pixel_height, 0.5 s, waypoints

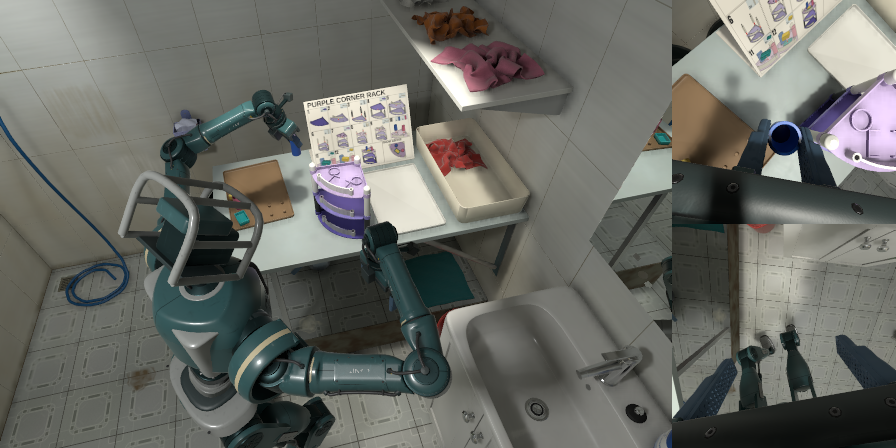R 58 938 619, 0 100 0, 51 0 -86, 110. L -191 870 1175, 30 91 30, 71 -1 -70, 30. Base. Camera 1165, -4 74 67, 100 6 0

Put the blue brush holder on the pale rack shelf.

R378288227 L325152291500507499470 B500500500
